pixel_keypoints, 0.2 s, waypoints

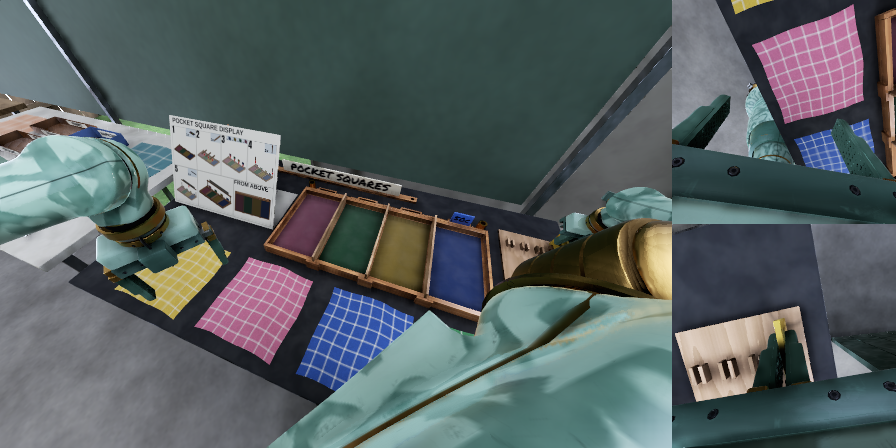R 670 51 672, 12 40 91, 94 26 -24, 5. L -261 87 398, 0 67 74, 82 -43 38, 110. Base. Head -35 48. Camera 1386, 0 -67 -74

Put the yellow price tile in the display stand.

R761500500720523498726525502 L309506500 B500500500
